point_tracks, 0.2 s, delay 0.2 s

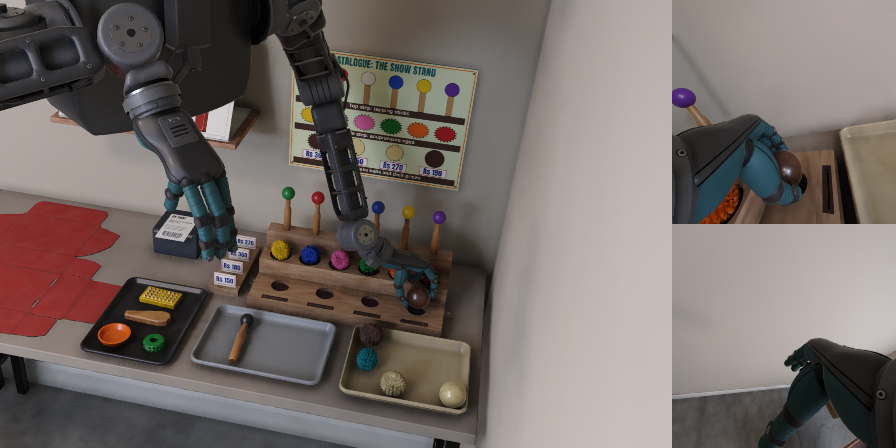R -165 -2 932, -7 85 53, 68 43 -60, 96, tips 15 -12 123, 21 106 124, 4 106 125, -13 107 122. L 193 170 1829, 22 89 41, -94 31 -16, 51, tips 17 -15 125, 21 -81 125, 4 -81 125, -10 -40 66. Base. Camera 1170, 7 -85 -53
0: (194.1, 130.4, 0.868)
1: (170.3, 201.5, 0.966)
2: (225.9, 243.0, 0.897)
3: (0.015, -0.012, 0.123)
4: (0.021, 0.106, 0.124)
5: (0.004, 0.106, 0.125)
6: (-0.013, 0.107, 0.122)
10: (407.6, 251.0, 1.781)
11: (403.2, 300.4, 1.824)
12: (431.0, 290.5, 1.835)
13: (0.017, -0.015, 0.125)
14: (0.021, -0.081, 0.125)
15: (0.004, -0.081, 0.125)
16: (-0.010, -0.040, 0.066)
base: (0.000, 0.000, 0.000)

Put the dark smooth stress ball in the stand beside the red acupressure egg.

10: (406.4, 257.2, 1.786)
11: (405.0, 305.3, 1.831)
12: (426.9, 297.4, 1.840)
13: (0.017, -0.019, 0.125)
14: (0.021, -0.079, 0.125)
15: (0.004, -0.080, 0.125)
